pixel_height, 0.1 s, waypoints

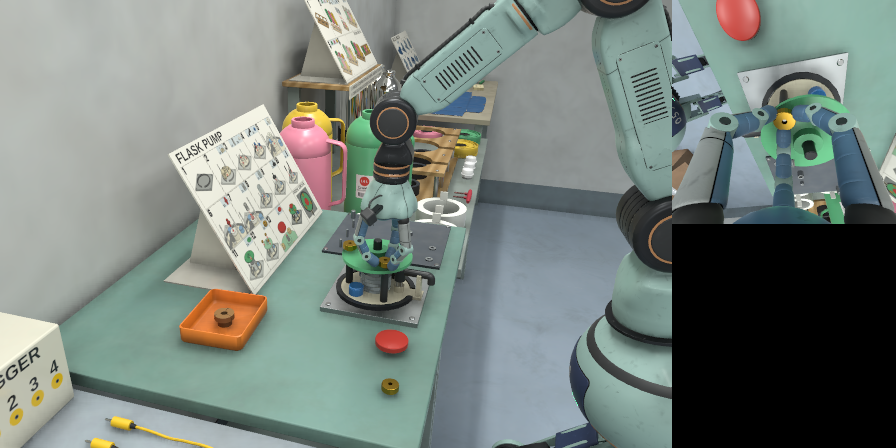R 94 466 887, -1 100 0, -55 0 83, 20, tips 0 -18 146, 16 10 146, -16 9 146. Base. Camera 568, 1 41 91, 100 -1 0

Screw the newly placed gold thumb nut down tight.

R385257103500535500485t500510495i487493493m513492493 B500500500
